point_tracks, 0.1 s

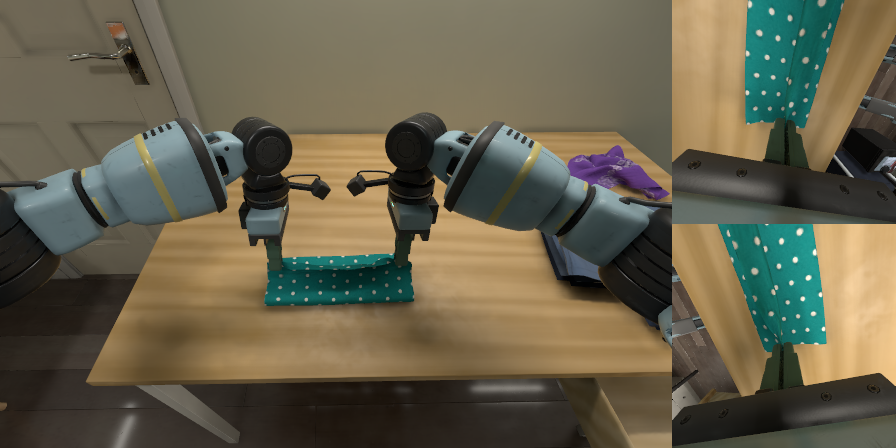R 116 58 543, 1 85 53, -1 -53 85, 2. L -107 67 539, 0 85 52, 2 52 -85, 2. Base. Head 0 47. Camera 1281, 0 -68 -73
0: (408.1, 195.7, 0.480)
1: (401.2, 259.7, 0.534)
2: (398.9, 251.9, 0.553)
10: (267.2, 200.2, 0.477)
11: (274.0, 264.6, 0.530)
12: (275.9, 256.6, 0.549)
base: (0.000, 0.000, 0.000)
head: (0.000, 0.820)

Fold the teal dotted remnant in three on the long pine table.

0: (407.9, 195.5, 0.482)
1: (401.1, 259.2, 0.537)
2: (398.8, 251.7, 0.555)
10: (267.6, 199.9, 0.480)
11: (274.3, 263.9, 0.533)
12: (276.1, 256.3, 0.551)
head: (-0.001, 0.818)
